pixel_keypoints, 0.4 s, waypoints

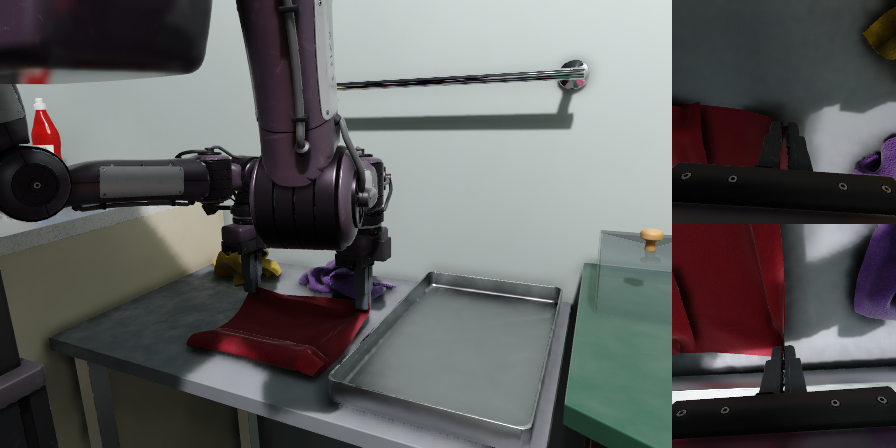R 47 131 847, 2 98 20, 47 -18 86, 2. L -158 114 944, 0 98 20, 48 -18 86, 7. Base. Camera 1104, -4 -97 -25

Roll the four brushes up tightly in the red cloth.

R531524522527628518531624513 L419509519424599511417603517 B500500500
